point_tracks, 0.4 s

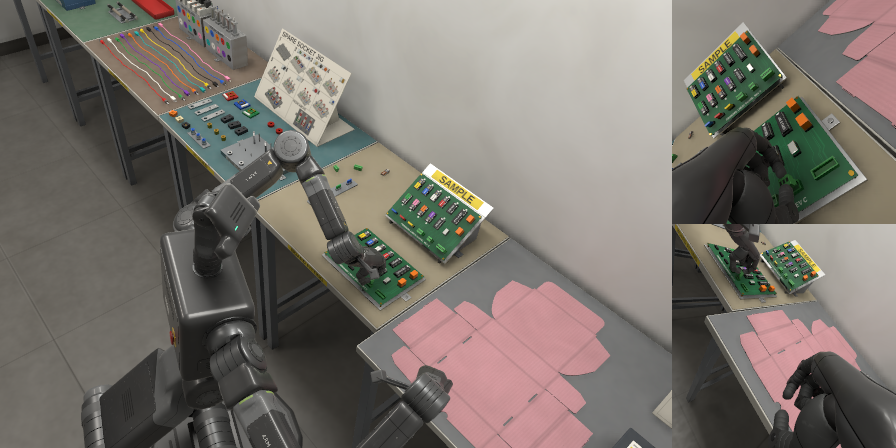R 190 397 1310, -5 71 71, 40 -63 66, 5, tips 18 32 107, 18 61 108, 7 44 75, -10 40 66, -21 39 59. L 101 164 1697, -5 71 71, -77 43 -48, 2, tips 18 -34 106, 18 -57 108, 6 -45 63, -10 -43 56, -22 -42 51. Base. Camera 1346, 5 -71 -70
0: (427.2, 370.4, 1.225)
1: (417.0, 402.9, 1.302)
2: (420.4, 393.7, 1.318)
3: (0.018, 0.032, 0.107)
4: (0.018, 0.061, 0.108)
5: (0.007, 0.044, 0.075)
6: (-0.010, 0.040, 0.066)
7: (-0.021, 0.039, 0.059)
10: (373.4, 251.5, 1.612)
11: (366.7, 280.8, 1.692)
12: (372.3, 277.2, 1.702)
13: (0.018, -0.034, 0.106)
14: (0.018, -0.057, 0.108)
15: (0.006, -0.045, 0.063)
16: (-0.010, -0.043, 0.056)
17: (-0.022, -0.042, 0.051)
base: (0.000, 0.000, 0.000)

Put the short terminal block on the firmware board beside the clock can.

0: (427.3, 370.3, 1.225)
1: (417.0, 403.0, 1.302)
2: (420.5, 393.6, 1.319)
3: (0.018, 0.032, 0.106)
5: (0.006, 0.043, 0.075)
6: (-0.010, 0.040, 0.067)
10: (372.9, 252.2, 1.617)
11: (366.5, 281.2, 1.697)
12: (371.5, 278.0, 1.706)
13: (0.018, -0.037, 0.105)
14: (0.019, -0.052, 0.106)
